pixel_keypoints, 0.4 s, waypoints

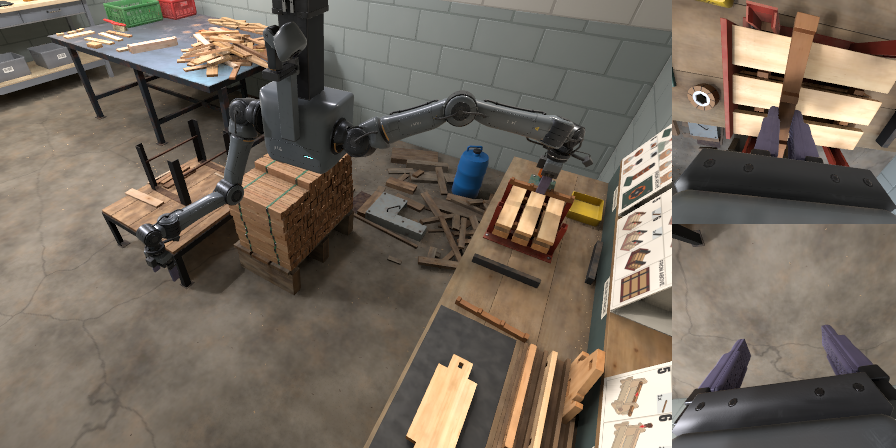R -687 197 1481, -2 75 66, 89 31 -33, 94. L 717 -123 1276, -2 75 66, -53 55 -64, 17. Base. Camera 1746, 2 -75 -66

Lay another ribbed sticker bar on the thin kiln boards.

R321540500320564500341578500 L720393521705440524706435515 B500500500
